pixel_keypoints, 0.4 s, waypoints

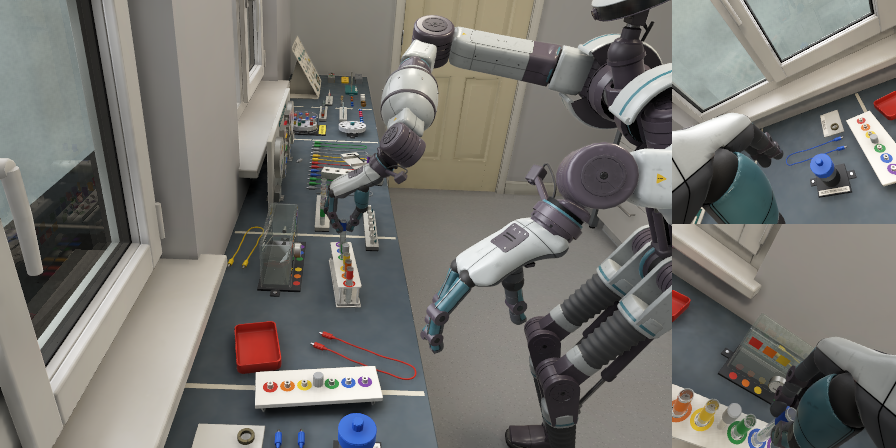R 23 1 1335, -8 85 52, -99 -11 3, 4, tips 21 46 153, 34 71 154, 9 70 155. L 199 141 742, -4 88 47, 94 -13 32, 119, tips 22 14 152, 30 -130 154, 6 -130 154. Base. Camera 777, 4 -88 -48

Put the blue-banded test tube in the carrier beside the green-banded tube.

R512440502511503502504501502t501512496i499495498m499494497 L654539500 B500500500
